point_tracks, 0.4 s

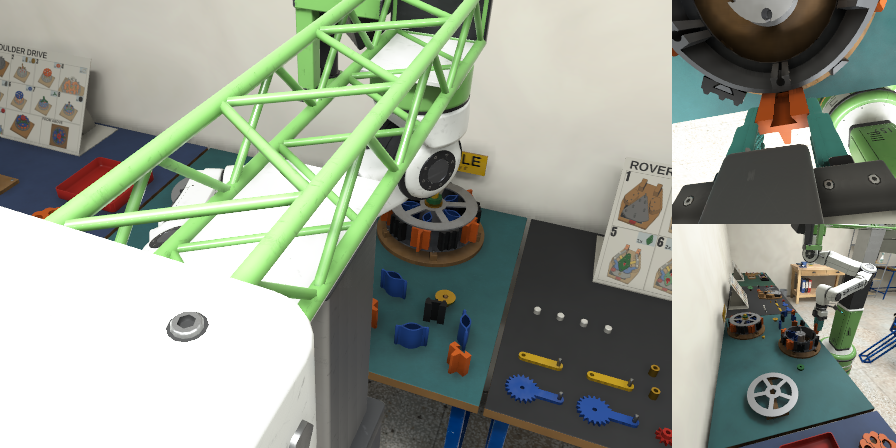R -169 106 1278, 0 79 61, 92 23 -30, 45. Base. Camera 984, 0 -80 -60
0: (249.7, 228.3, 1.205)
1: (241.1, 269.3, 1.288)
2: (268.3, 277.2, 1.268)
base: (0.000, 0.000, 0.000)

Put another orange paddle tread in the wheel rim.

0: (251.6, 241.7, 1.226)
1: (245.5, 281.8, 1.307)
2: (267.4, 288.3, 1.291)
